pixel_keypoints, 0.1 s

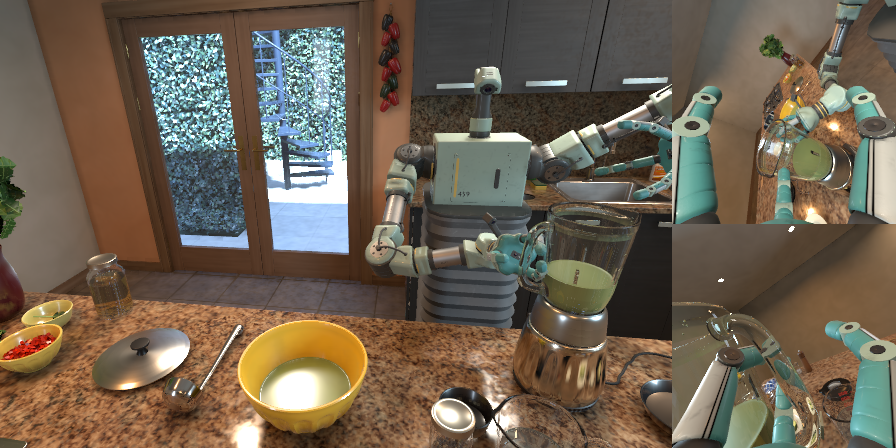R 377 64 713, -5 -1 -100, -49 87 1, 42, tips 0 -14 147, 52 30 147, -12 7 147. L 596 -126 788, -97 17 17, 18 6 98, 142, tips 0 82 147, 71 -41 147, -71 -41 147. Camera 666, -3 -93 -37

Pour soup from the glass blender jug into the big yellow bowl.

R671544488704531486690570486t500501499m500500500 L846392500763420500806395500
